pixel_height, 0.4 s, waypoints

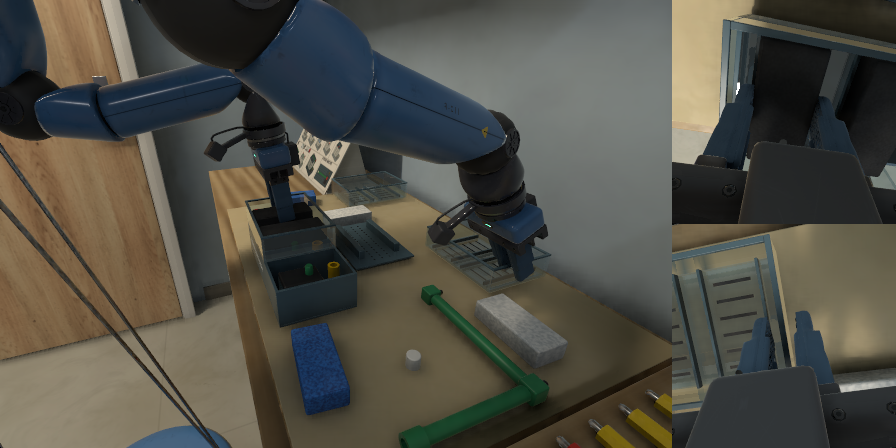R 271 284 448, 44 88 17, 37 0 -93, 20. L -103 237 581, 11 99 5, 37 0 -93, 47. Base. Camera 347, -1 42 91, 100 2 0

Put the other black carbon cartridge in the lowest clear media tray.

R514265063500501500480 L281208110499500500515 B500500500
